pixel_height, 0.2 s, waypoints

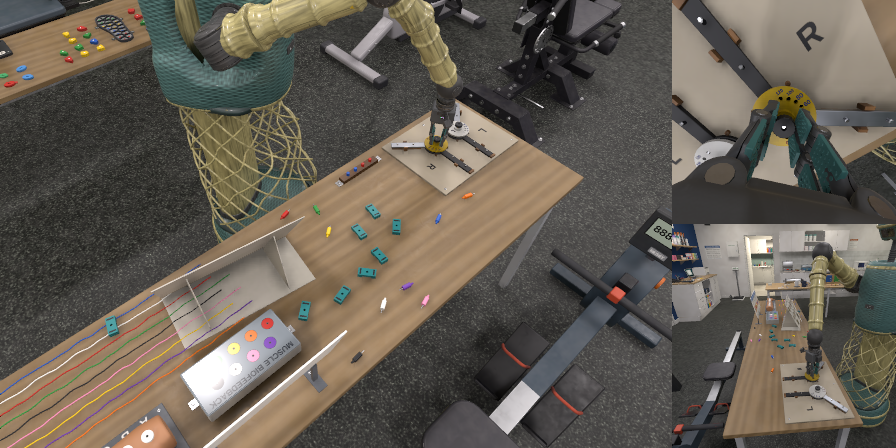R 383 1174 1312, 0 100 1, -97 0 25, 24. Base. Camera 1232, 0 79 61, 100 0 0

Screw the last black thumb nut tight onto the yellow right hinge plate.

R436137057499524501492 B500500500
